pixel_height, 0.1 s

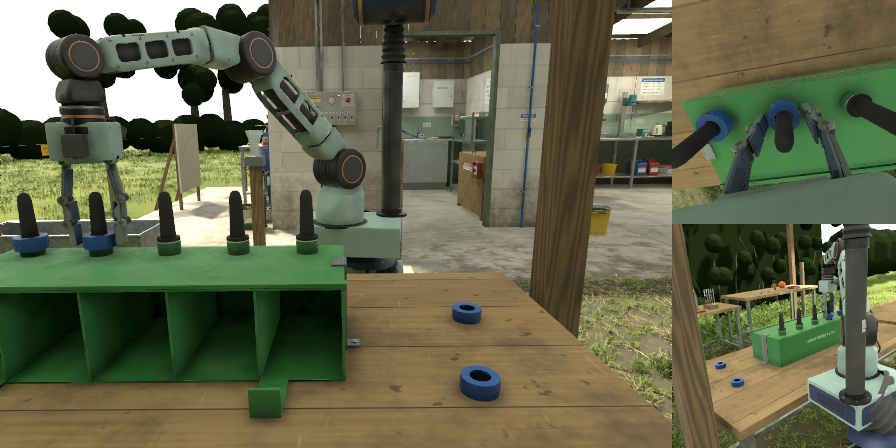R -409 170 736, 0 100 0, 100 0 10, 61. Base. Camera 350, 0 21 98, 100 1 0

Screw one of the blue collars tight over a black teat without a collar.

R097231180500441500500 B500500500
